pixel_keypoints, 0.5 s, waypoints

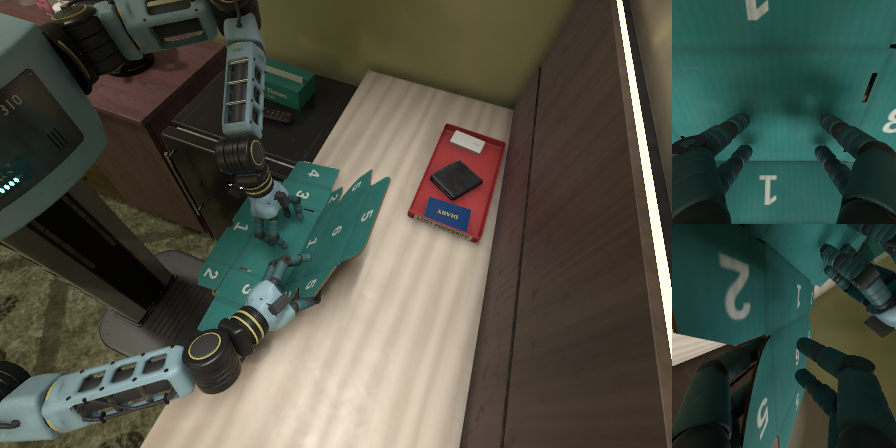R -55 87 619, 55 -50 66, -58 -81 -13, 24, tips 19 -20 131, 19 20 131, -19 20 131, -19 -19 131. L -117 10 757, 25 61 75, 36 -78 51, 67, tips 19 43 131, 19 -41 131, -19 -42 131, -19 41 131. Base. Camera 1534, 4 -54 -84

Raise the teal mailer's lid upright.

R403613496457560489442542508t500504499i500500500m500500500r500502500 L416452529455486505439526510t500498501i500498501m500500500r500500500 B500500500
